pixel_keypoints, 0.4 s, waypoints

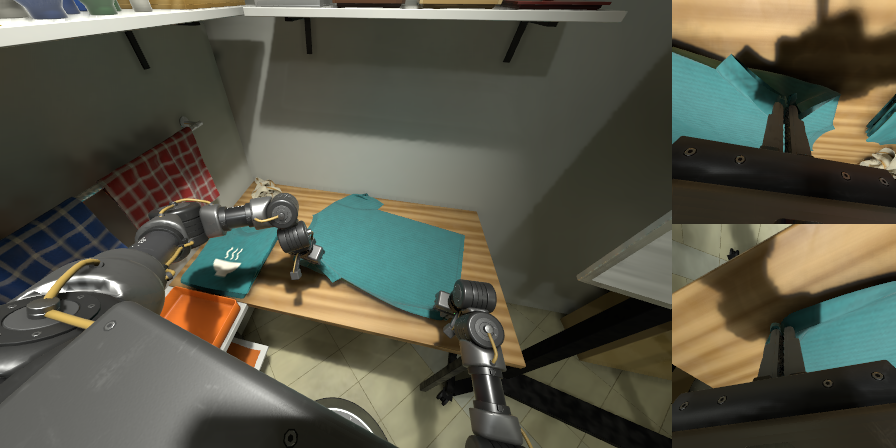R 351 289 719, 8 55 83, -92 -28 27, 4. L -83 124 780, 13 43 89, -92 -28 27, 4. Base. Head 23 46. Camera 776, 0 -70 -72

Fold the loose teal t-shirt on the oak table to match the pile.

R623610508610629504606626500 L472512519476531517485535514 B500500500 E499500
